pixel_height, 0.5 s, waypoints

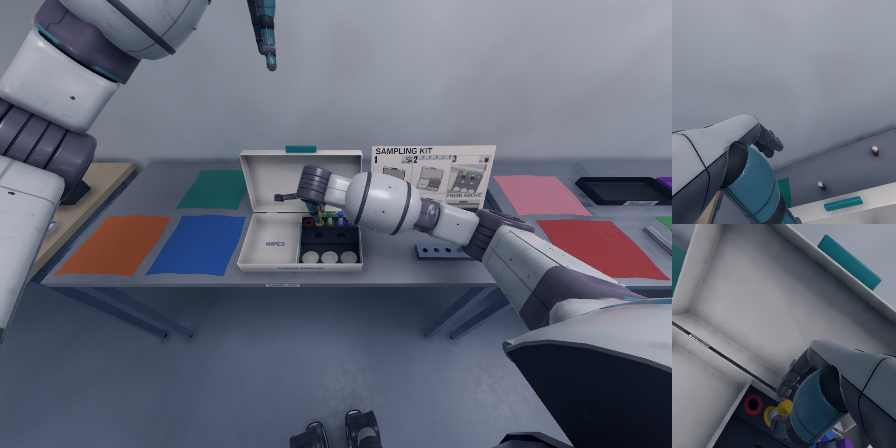R -67 588 543, 3 100 0, 0 0 100, 27, tips 22 34 153, 30 82 155, 6 82 155. L -155 143 637, 0 100 -1, 24 -1 -97, 119, tips 22 14 152, 30 -130 154, 6 -130 154. Base. Head -14 50. Camera 673, 0 77 64, 100 0 0

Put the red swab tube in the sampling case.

R320207126500499501499t500500500i500501499m500500500 L268052530 E500500
